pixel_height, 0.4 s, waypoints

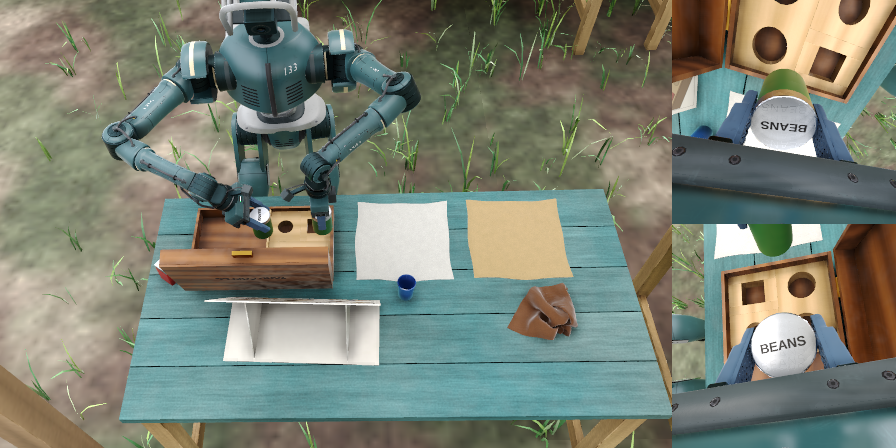R -258 1368 993, 64 76 5, 8 1 -100, 56. L -101 1373 1000, 0 100 1, -7 -1 100, 56. Base. Camera 1558, -4 82 58, 100 4 0

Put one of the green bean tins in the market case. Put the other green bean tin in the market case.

R263218191500500500492 L320215185500500500492 B517525472
